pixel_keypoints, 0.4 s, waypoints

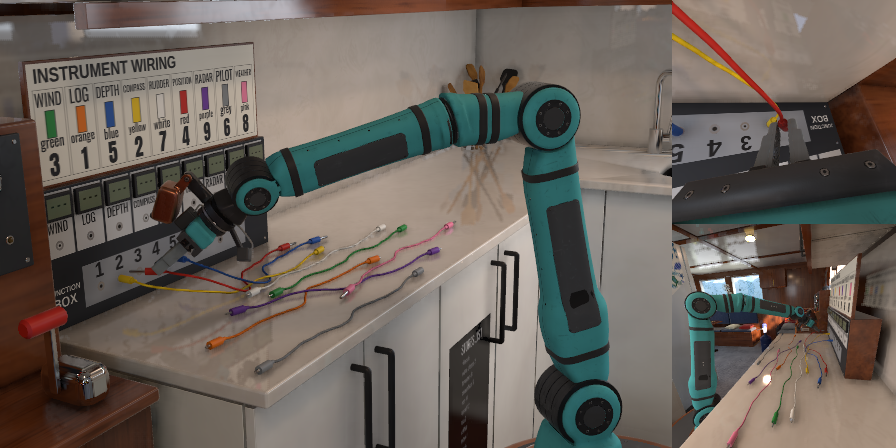R -316 75 1553, -75 64 17, -1 25 -97, 13. Camera 541, -2 -97 -25

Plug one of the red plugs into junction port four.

R393495504355547520349552529
